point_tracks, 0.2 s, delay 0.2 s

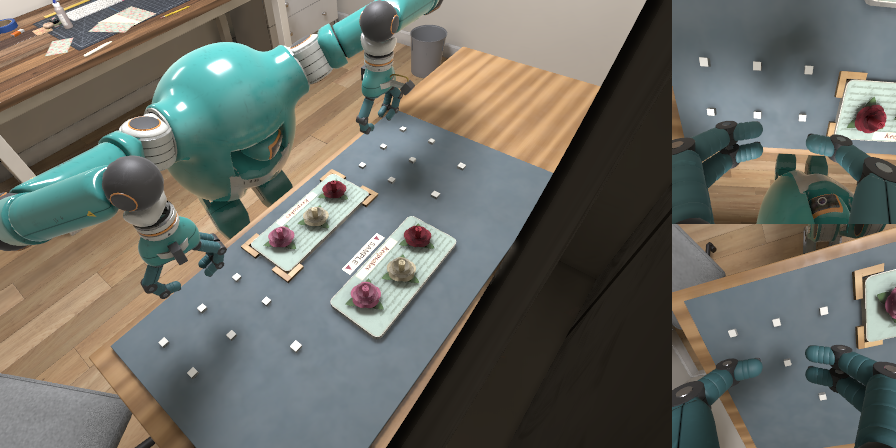R -249 97 710, 6 64 77, 78 -51 36, 40, tips 0 -29 130, 12 28 130, -12 28 130. L 99 -234 955, 7 64 76, -63 62 -47, 41, tips 0 30 130, 12 -28 130, -12 -28 131. Base. Camera 715, -7 -64 -77
0: (166.1, 236.4, 0.618)
1: (176.1, 288.4, 0.699)
2: (207.6, 269.0, 0.721)
3: (0.000, -0.029, 0.130)
4: (0.012, 0.028, 0.130)
5: (-0.012, 0.028, 0.130)
10: (377.6, 75.8, 0.863)
11: (369.5, 129.6, 0.941)
12: (384.6, 116.5, 0.969)
13: (0.000, 0.030, 0.130)
14: (0.012, -0.028, 0.130)
15: (-0.012, -0.028, 0.131)
base: (0.000, 0.000, 0.000)

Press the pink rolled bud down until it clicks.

done
